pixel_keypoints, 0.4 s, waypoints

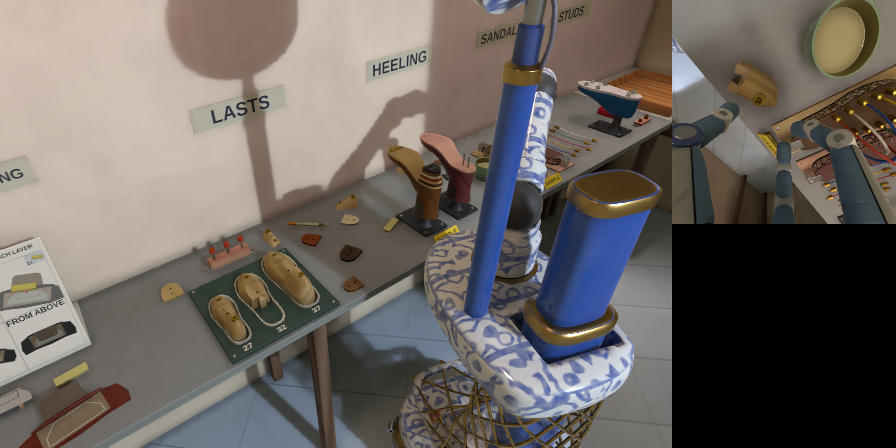R 678 -241 1622, 9 73 68, 36 -66 66, 50, tips 0 -64 147, 15 9 146, -15 9 147. Base. Camera 922, -5 -80 -59

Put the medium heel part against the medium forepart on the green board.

R693361506685413504687395508i500500500m500500500 B500500500
